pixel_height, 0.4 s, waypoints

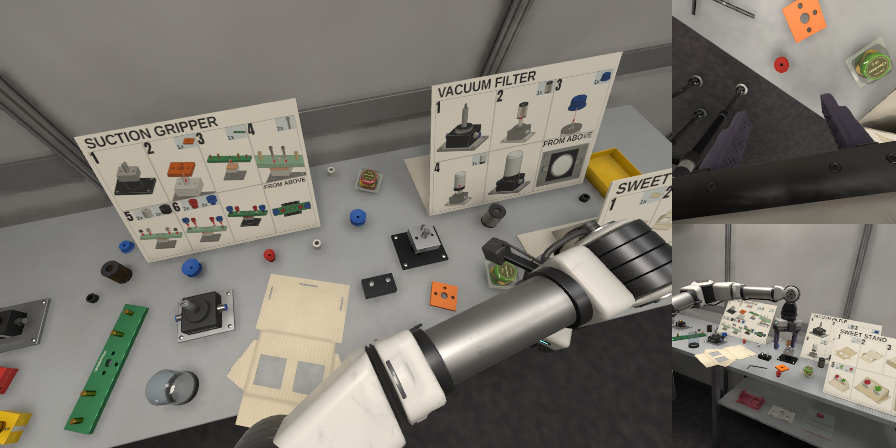R 254 489 102, 0 100 -1, 48 1 88, 74. Base. Camera 655, -3 87 49, 100 4 0

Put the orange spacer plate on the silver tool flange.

R450289062501473501500
